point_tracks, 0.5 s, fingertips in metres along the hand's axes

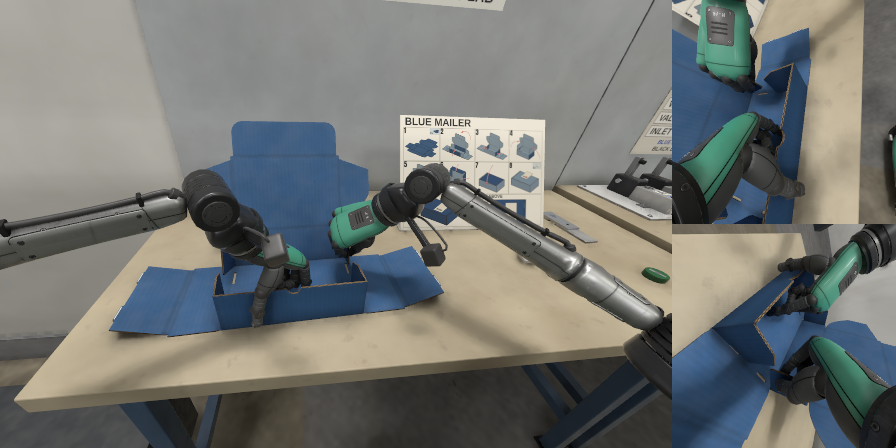R 23 58 530, -6 47 88, -98 14 -13, 0, tips 14 40 124, 17 52 125, 6 45 63, -10 43 56, -22 42 51. L -88 137 436, -13 92 36, -66 19 -72, 55, tips 15 1 125, 15 -96 126, 6 -43 74, -10 -40 66, -21 -39 59. Base. Camera 378, 5 -85 -53
0: (353.3, 224.3, 0.424)
1: (351.1, 250.9, 0.532)
2: (341.5, 252.4, 0.529)
3 thumb: (0.014, 0.040, 0.124)
4 index: (0.017, 0.052, 0.125)
5 middle: (0.006, 0.045, 0.063)
6 ring: (-0.010, 0.043, 0.056)
7 little: (-0.022, 0.042, 0.051)
10: (286.5, 240.3, 0.393)
11: (262.5, 314.9, 0.409)
12: (299.3, 296.0, 0.464)
13 thumb: (0.015, 0.001, 0.125)
14 index: (0.015, -0.096, 0.126)
15 middle: (0.006, -0.043, 0.074)
16 ring: (-0.010, -0.040, 0.066)
17 little: (-0.021, -0.039, 0.059)
base: (0.000, 0.000, 0.000)

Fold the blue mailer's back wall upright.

0: (354.2, 252.1, 0.426)
1: (350.5, 266.3, 0.539)
2: (341.0, 267.8, 0.537)
3 thumb: (0.018, 0.069, 0.110)
4 index: (0.023, 0.023, 0.109)
5 middle: (0.006, 0.044, 0.063)
7 little: (-0.021, 0.041, 0.052)
10: (288.9, 247.9, 0.407)
11: (267.4, 318.5, 0.424)
12: (295.1, 305.4, 0.467)
13 thumb: (0.015, -0.005, 0.126)
14 index: (0.015, -0.091, 0.127)
15 middle: (0.006, -0.043, 0.070)
16 ring: (-0.010, -0.041, 0.062)
17 little: (-0.021, -0.040, 0.056)
